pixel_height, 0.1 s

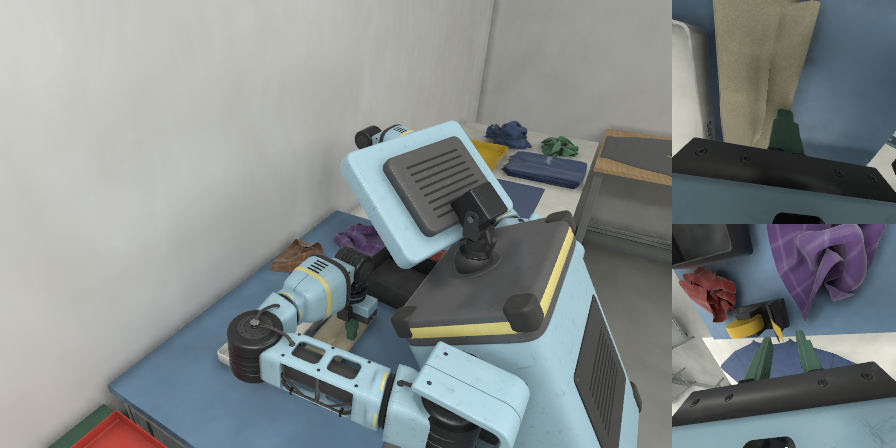R 161 679 1338, 28 94 -18, -80 33 50, 32. L 33 791 820, -1 100 -1, 84 0 -55, 0. Base. Camera 821, 0 50 86, 100 1 0

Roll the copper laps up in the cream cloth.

R384198141500500500500 L348332028500500500500 B500500500
